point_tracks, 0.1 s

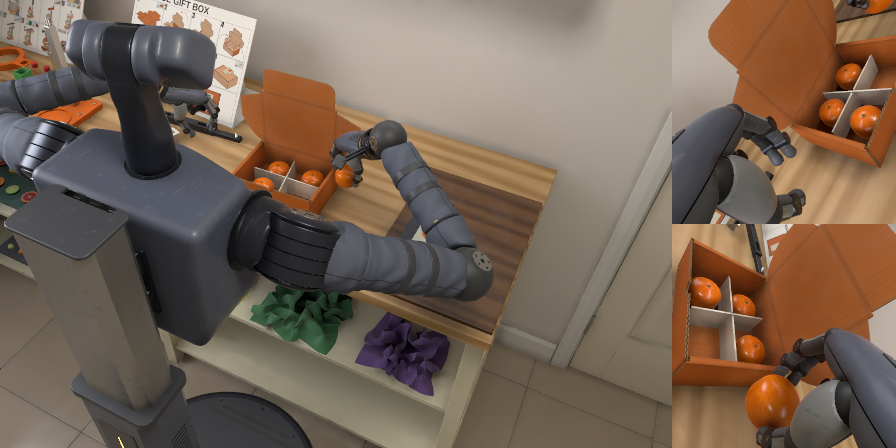R 25 -119 1386, -3 58 82, -55 -69 47, 47, tips 15 12 125, 24 74 125, 6 74 126, -10 41 57, -22 41 51. L -315 -222 1420, 10 66 74, -87 42 -25, 31, tips 15 -24 124, 24 -70 125, 7 -70 125, -10 -40 66, -21 -39 60. Base. Camera 1815, 2 -71 -70
0: (348.8, 134.1, 1.288)
1: (354.5, 180.5, 1.371)
2: (337.9, 161.2, 1.402)
3: (0.015, 0.012, 0.125)
4: (0.024, 0.074, 0.125)
5: (0.006, 0.074, 0.126)
6: (-0.010, 0.041, 0.057)
7: (-0.022, 0.041, 0.051)
10: (185.2, 85.1, 1.331)
11: (189.6, 131.9, 1.414)
12: (209.9, 123.6, 1.426)
13: (0.015, -0.024, 0.124)
14: (0.024, -0.070, 0.125)
15: (0.007, -0.070, 0.125)
16: (-0.010, -0.040, 0.066)
17: (-0.021, -0.039, 0.060)
base: (0.000, 0.000, 0.000)

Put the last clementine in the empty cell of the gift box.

0: (326.7, 128.2, 1.295)
1: (333.7, 174.0, 1.376)
2: (320.3, 160.4, 1.402)
3: (0.015, 0.026, 0.123)
4: (0.023, 0.068, 0.124)
5: (0.006, 0.067, 0.124)
6: (-0.010, 0.043, 0.056)
7: (-0.021, 0.041, 0.052)
10: (185.1, 85.1, 1.331)
11: (189.6, 131.9, 1.414)
12: (209.7, 123.7, 1.427)
15: (0.006, -0.070, 0.125)
